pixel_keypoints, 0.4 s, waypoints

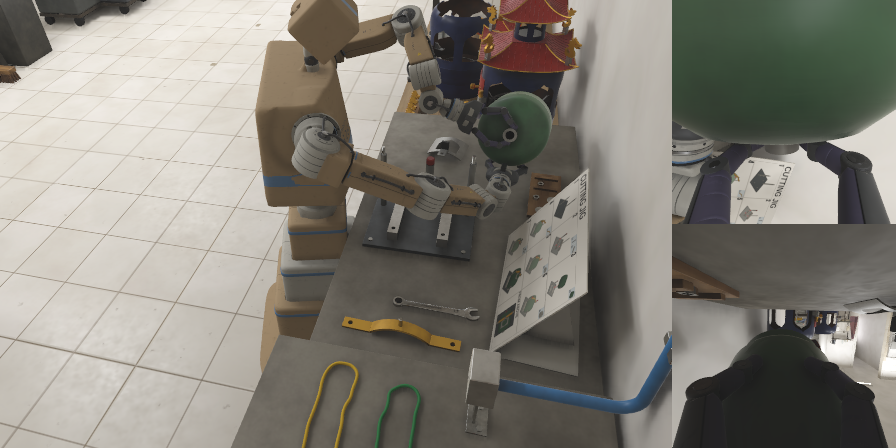R 528 -195 1669, 39 -51 77, -92 -22 32, 45, tips 0 -32 146, 0 30 146. L 480 -251 1505, 92 40 -2, 35 -84 -42, 30, tips 0 21 145, 0 -25 147. Base. Camera 1066, -6 -75 -65

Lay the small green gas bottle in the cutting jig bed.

R665420494680395494664390491t500509498i500486497 L632333494675351495669369491t500473488i500546472 B500500500
